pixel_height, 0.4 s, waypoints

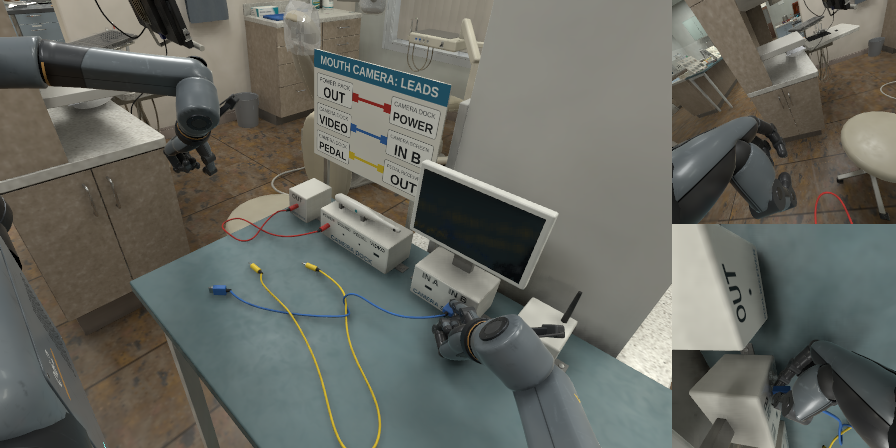R 234 546 490, -7 12 99, -9 99 -13, 0, tips 19 36 122, 24 56 125, 6 44 67, -13 40 60. L -294 433 789, 16 97 21, 89 -5 -46, 10, tips 17 -28 108, 26 -65 109, 6 -44 75, -13 -40 67. Base. Camera 586, 2 59 81, 100 -3 0

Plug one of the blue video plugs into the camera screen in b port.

R452308041502501497500t507525489i498472485m500500500r500500500 L202171151500500500500t500499499i500500500m500500500r500500500 B500500501
